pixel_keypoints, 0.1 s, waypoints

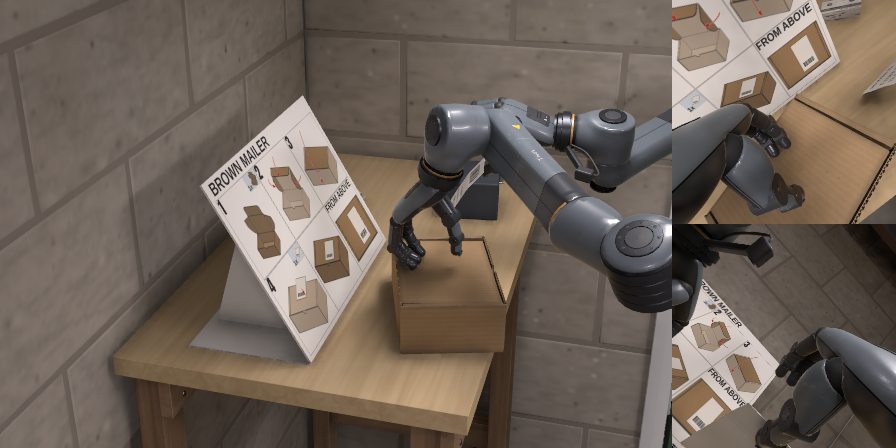R 221 -125 1601, -75 41 52, -62 -70 -35, 58, tips 17 -3 123, 26 71 125, 6 71 125, -15 71 121. L 153 39 1499, 37 84 39, 85 -14 -50, 47, tips 17 -15 123, 26 -79 125, 6 -79 124, -15 -77 121. Base. Camera 773, -2 -91 -42

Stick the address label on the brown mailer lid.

R693335501644410500618362501t500500500i499495500m500495500r500495500 L566431497615526496574536498t500499500i500499500m500490502r499489500 B500500500
